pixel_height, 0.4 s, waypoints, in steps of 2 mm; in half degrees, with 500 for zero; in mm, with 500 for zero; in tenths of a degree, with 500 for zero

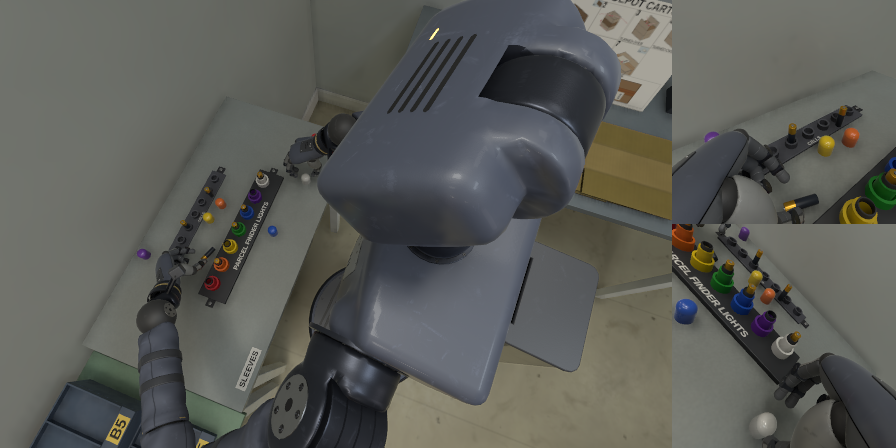R -86 860 466, 0 100 0, -100 0 10, 37, tips 15 21 124, 24 73 125, 6 73 125, -10 40 66, -21 39 59. L -362 862 219, 38 80 47, 78 -1 -62, 15, tips 15 -25 124, 15 -68 125, 7 -43 74, -10 -40 66, -22 -39 59. Base. Camera 1777, 0 94 34, 100 0 0

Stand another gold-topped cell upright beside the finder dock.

R304171458500500500501t501500500i500500500m500500500r500500500l500500500 L200251451512502491501t500500500i500499500m500500500r500500500l500500500
